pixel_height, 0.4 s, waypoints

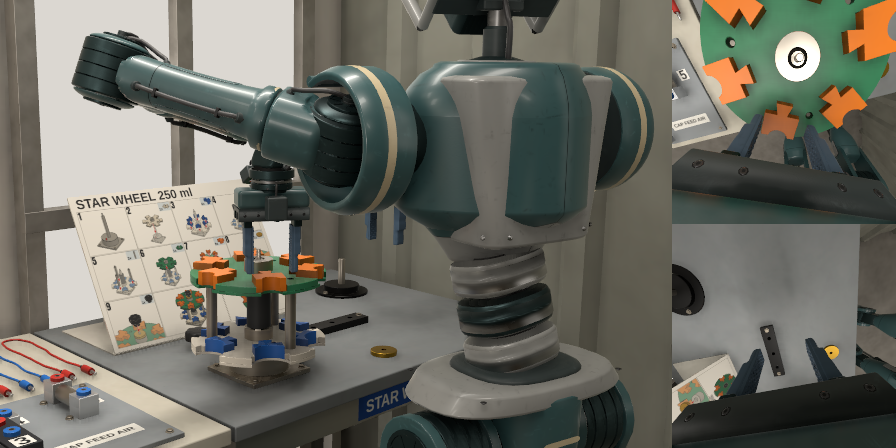R 100 344 1748, 0 100 0, 72 0 -70, 59. L -97 324 1396, 0 100 -1, 96 0 27, 59. Base. Camera 527, 0 18 98, 100 -1 0

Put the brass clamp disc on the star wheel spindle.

R384235182499500501500 L314241228500500500500 B500500500
